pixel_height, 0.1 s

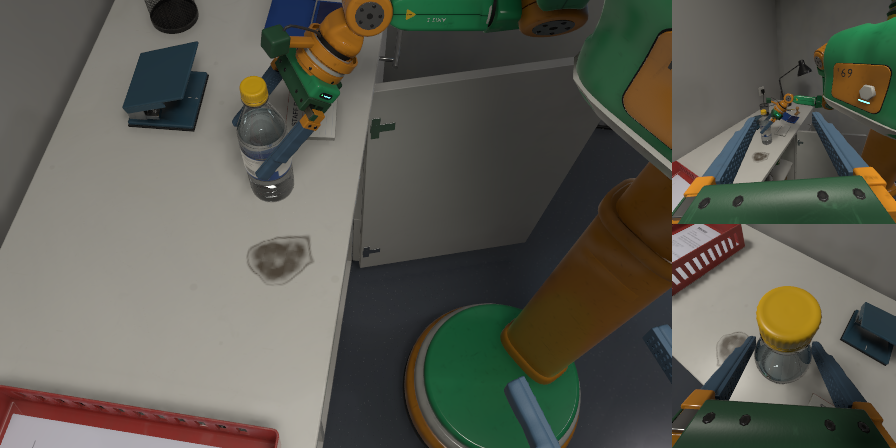R -116 629 448, -63 72 -29, -40 2 91, 80. L 146 346 82, -32 7 95, 95 -6 32, 80. Camera 1113, -1 89 47, 100 1 0

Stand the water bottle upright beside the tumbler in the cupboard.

R253143485500500500496 L595373767
